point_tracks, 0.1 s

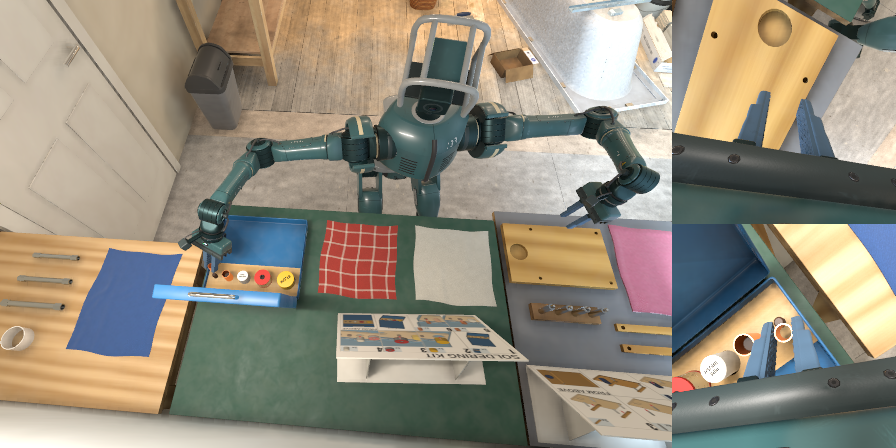R -386 130 1039, -23 78 58, -87 -43 24, 17. L 702 -13 1013, -25 48 84, -15 -88 45, 30. Base. Camera 1899, -1 -45 -89
0: (210.9, 235.4, 0.970)
1: (214.9, 267.8, 1.035)
2: (205.5, 262.2, 1.044)
10: (604.7, 197.0, 0.912)
11: (564.2, 211.5, 1.024)
12: (571.8, 225.9, 1.002)
base: (0.000, 0.000, 0.000)

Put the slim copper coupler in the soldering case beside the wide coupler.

0: (210.7, 239.7, 0.965)
1: (213.9, 271.5, 1.031)
2: (206.0, 266.8, 1.038)
